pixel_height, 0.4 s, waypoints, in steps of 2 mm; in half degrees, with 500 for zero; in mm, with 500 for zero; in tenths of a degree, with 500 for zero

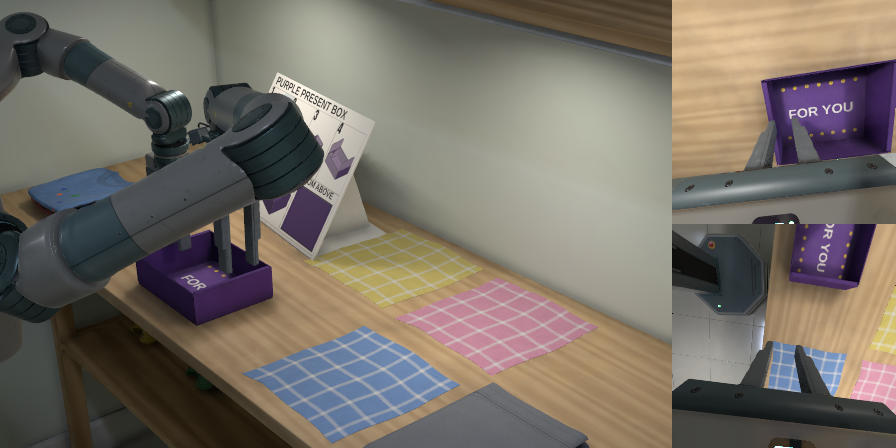R -182 773 1593, -2 100 -1, 79 2 61, 40. L -329 877 1905, -1 100 1, 61 1 -79, 28. Base. Camera 1754, -1 41 91, 100 3 0

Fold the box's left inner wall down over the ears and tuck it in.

R238259491 L177227451499506499499
